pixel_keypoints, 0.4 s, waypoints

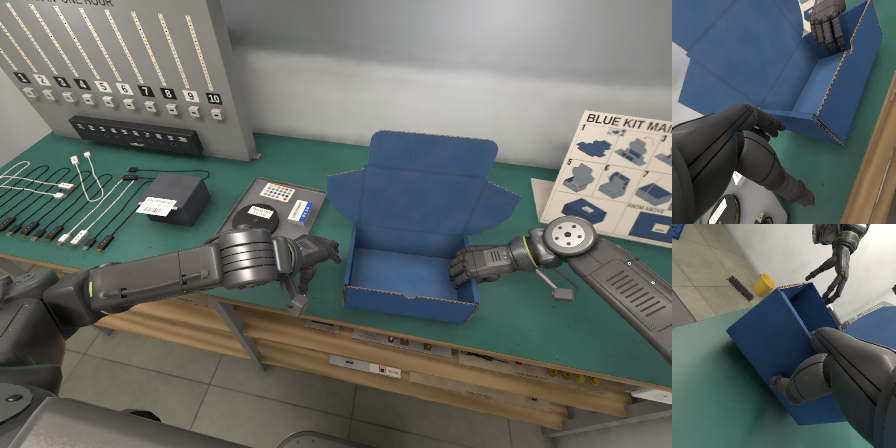R 260 120 621, -15 52 84, -99 -9 -12, 3, tips 15 34 103, 21 51 105, 4 49 105, -10 48 102, -23 48 92. L -30 94 567, 5 59 81, -67 62 -41, 79, tips 12 6 104, 18 -85 105, 3 -85 105, -11 -86 103, -23 -85 88. Base. Head 12 50. Camera 1399, 0 -64 -77

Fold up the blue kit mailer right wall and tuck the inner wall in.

R659547501631585502618582503t500499500i499501500m500501500r500501500l500501500 L476522500t500500500i500500500m500500500r500501500l500499500 B500500500
